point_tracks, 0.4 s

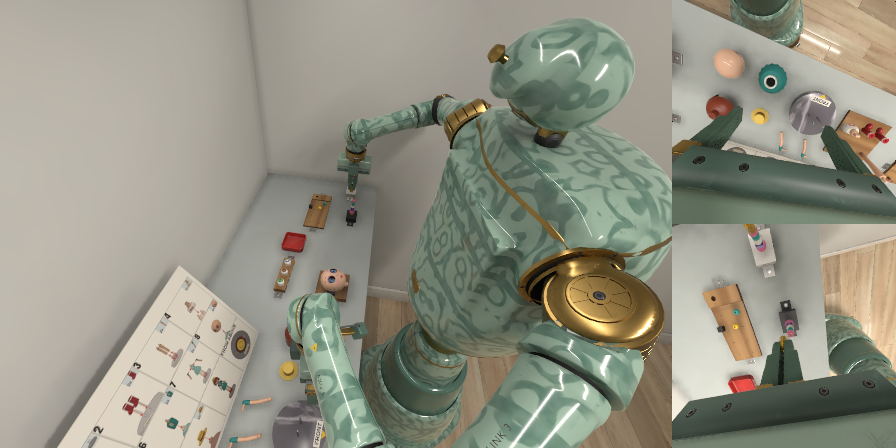R 58 -137 1110, -5 72 70, 99 14 -7, 3. L -44 303 646, -4 72 69, -1 69 -72, 110. Base. Camera 1675, 5 -72 -70
0: (354.2, 156.3, 1.027)
1: (347.8, 184.6, 1.111)
2: (354.2, 185.5, 1.109)
10: (313.7, 341.3, 0.563)
11: (312.1, 401.3, 0.600)
12: (315.8, 337.3, 0.693)
base: (0.000, 0.000, 0.000)

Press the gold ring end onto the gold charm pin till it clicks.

0: (356.8, 159.7, 1.025)
1: (350.9, 187.9, 1.109)
2: (356.3, 188.7, 1.107)
10: (313.6, 341.3, 0.563)
11: (312.0, 401.3, 0.600)
12: (315.6, 337.3, 0.693)
